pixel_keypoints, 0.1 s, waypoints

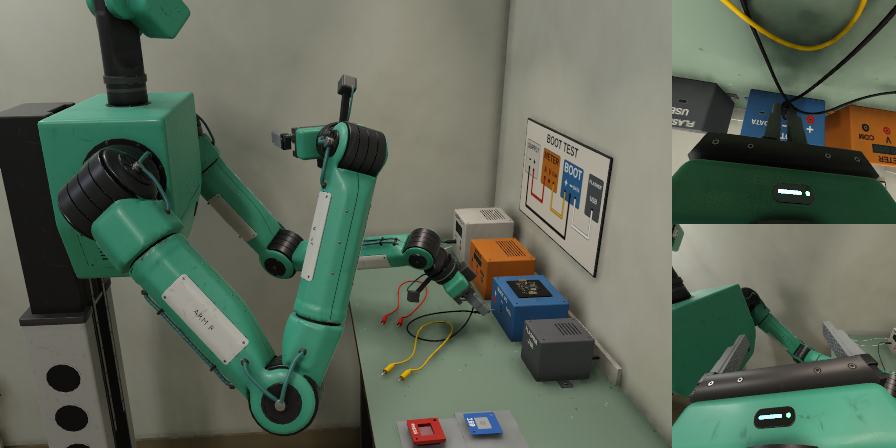R -47 -159 1047, -37 -25 90, 93 -14 35, 110. L 335 191 1359, 70 66 28, -4 -35 94, 10. Base. Camera 1530, -2 -94 -34

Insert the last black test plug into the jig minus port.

R497377500437370500506360500 L611572501643619498645625505 B500500500
